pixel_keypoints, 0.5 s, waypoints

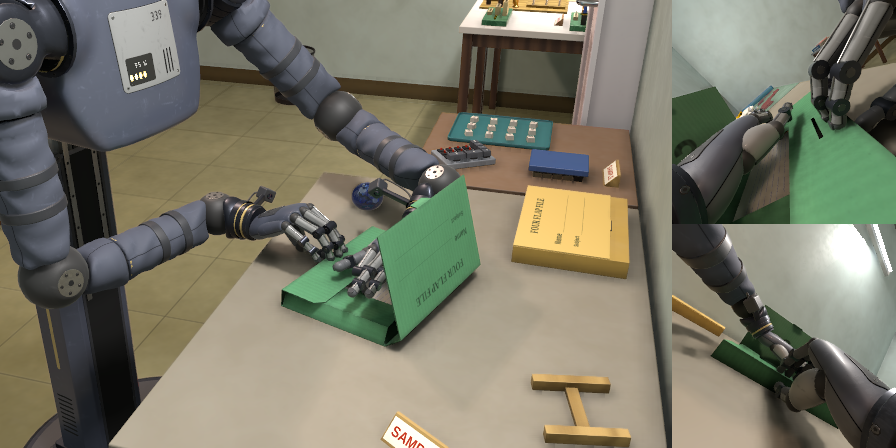R -6 49 1253, 72 69 -10, 48 -59 -65, 15, tips 15 37 122, 21 66 127, 4 68 126, -12 66 122, -27 58 109. L 59 117 1180, -25 97 5, 47 8 88, 6, tips 65 -95 80, 23 -78 104, 4 -154 102, -18 -145 97, -40 -123 85. Base. Camera 1392, 0 -89 -45

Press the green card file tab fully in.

R445476502493559500499549507t500499501i500490498m500492499r500499500l500499500 L555506492538619494530620490t499500500i500498500m500500500r499501500l500500500
